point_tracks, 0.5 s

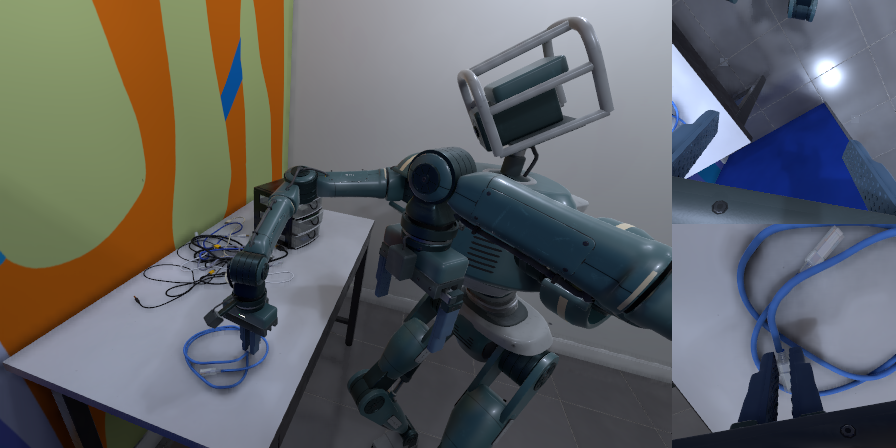R -192 274 724, -10 90 43, -89 -27 36, 11. L 103 129 466, -10 90 43, 48 43 -77, 110. Camera 618, 10 -90 -43
0: (248.9, 302.8, 0.672)
1: (255.2, 347.7, 0.718)
2: (244.1, 341.9, 0.729)
10: (423.9, 239.7, 0.414)
11: (438.0, 344.0, 0.416)
12: (379.6, 286.1, 0.516)

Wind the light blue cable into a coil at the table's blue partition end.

0: (260.1, 312.2, 0.671)
1: (264.1, 355.3, 0.720)
2: (256.5, 352.1, 0.726)
10: (423.8, 240.0, 0.414)
11: (438.0, 344.2, 0.416)
12: (379.6, 286.3, 0.516)
